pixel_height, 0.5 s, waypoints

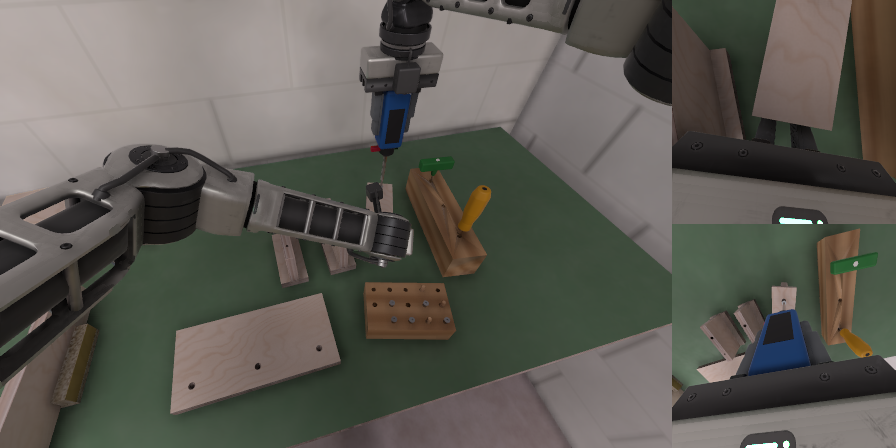R 96 274 460, 1 100 2, 99 -1 16, 42. L 87 499 372, 6 82 57, 99 0 -11, 17. Base. Head 0 50. Camera 536, 0 76 65, 100 0 0

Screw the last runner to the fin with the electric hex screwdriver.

R387136237499502501490 L375240037500499500483 B500500500 E501500
